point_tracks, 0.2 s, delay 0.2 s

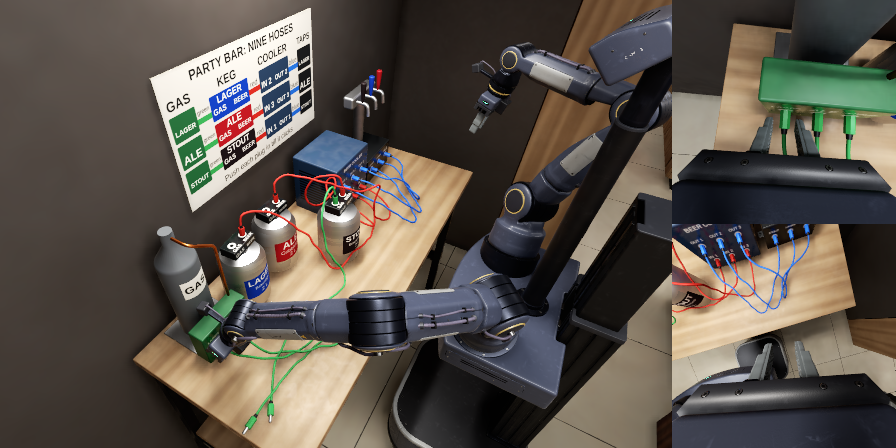R 424 -294 1196, -19 59 78, 67 -50 55, 31. L -286 307 1004, -43 47 77, 50 -59 64, 31. Base. Camera 1759, 1 -73 -68
0: (496.7, 91.0, 1.102)
1: (472.1, 128.1, 1.182)
2: (480.2, 121.9, 1.210)
10: (232.2, 332.3, 0.911)
11: (228.1, 337.0, 1.020)
12: (214.4, 352.8, 0.987)
base: (0.000, 0.000, 0.000)

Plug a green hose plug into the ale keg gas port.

0: (496.6, 91.0, 1.102)
1: (472.0, 128.1, 1.182)
2: (480.1, 121.9, 1.210)
10: (233.9, 331.1, 0.904)
11: (229.5, 336.0, 1.013)
12: (215.8, 351.8, 0.980)
